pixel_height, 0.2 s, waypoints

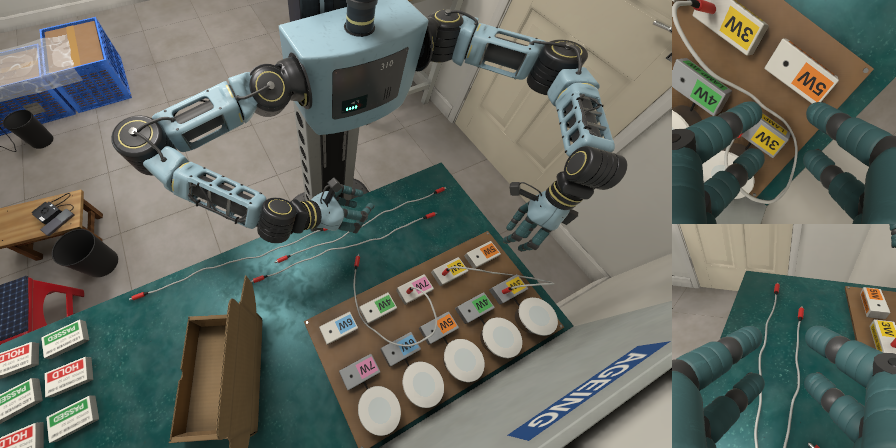R 69 636 385, 79 45 43, 51 -9 -85, 27, tips 19 -22 131, 19 22 131, -19 22 131, -19 -22 131. L 439 663 322, -15 98 -15, 49 21 85, 28, tips 19 22 131, 19 -22 131, -19 -22 131, -19 22 131. Base. Camera 816, 2 88 47, 100 -2 0

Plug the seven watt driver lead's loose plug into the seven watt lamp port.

R361206176500497500501t500500500i500500500m500500500r500500500 L513235154499501499499t500500500i500500500m500500500r500500500 B500501500
